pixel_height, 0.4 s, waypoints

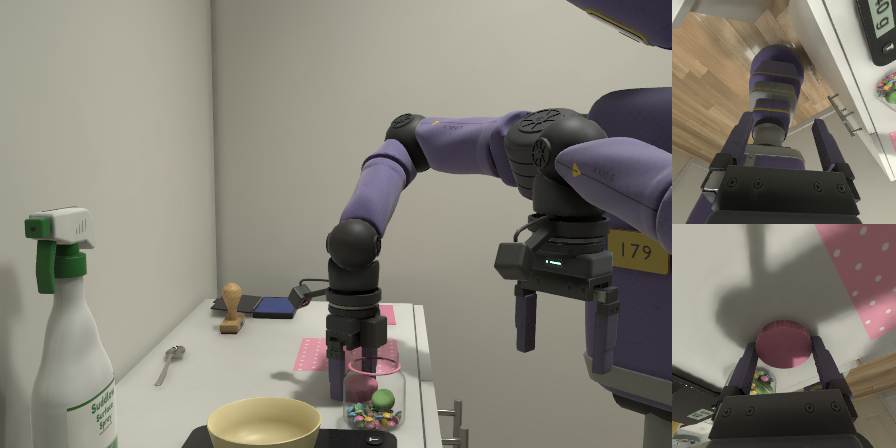R 23 336 885, 1 100 0, 58 0 82, 60. L 207 210 638, 0 100 0, -65 0 76, 68. Camera 352, 0 15 99, 100 0 0

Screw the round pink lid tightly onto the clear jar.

R353327088502466502490 L528359122534462514500
